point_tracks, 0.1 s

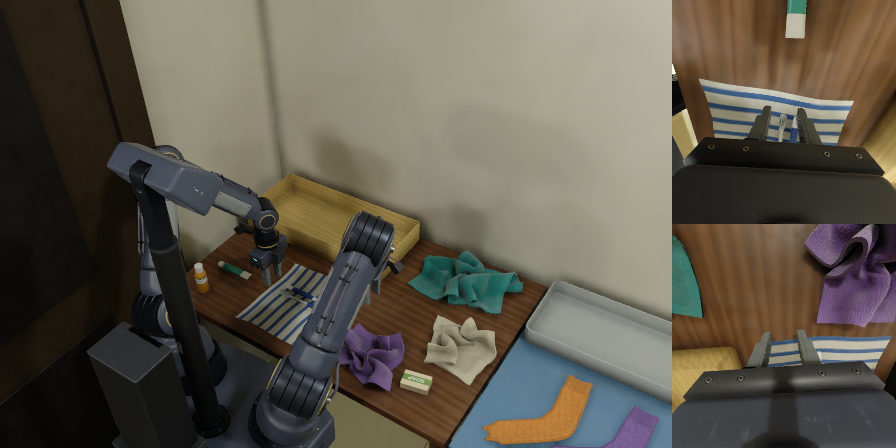R 93 187 1846, 5 78 63, -57 54 -62, 36. L -178 147 1947, 5 78 62, 55 -54 63, 36. Base. Camera 1376, -5 -78 -63
0: (369.2, 260.0, 1.770)
1: (375.9, 287.3, 1.863)
2: (364.4, 300.1, 1.828)
10: (266.6, 242.9, 1.872)
11: (277.5, 269.7, 1.965)
12: (265.3, 281.6, 1.929)
base: (0.000, 0.000, 0.000)

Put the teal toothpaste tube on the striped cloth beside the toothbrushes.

0: (369.2, 260.0, 1.770)
1: (376.0, 287.3, 1.863)
2: (364.4, 300.1, 1.828)
10: (252.9, 236.6, 1.894)
11: (263.9, 263.2, 1.987)
12: (251.8, 274.9, 1.951)
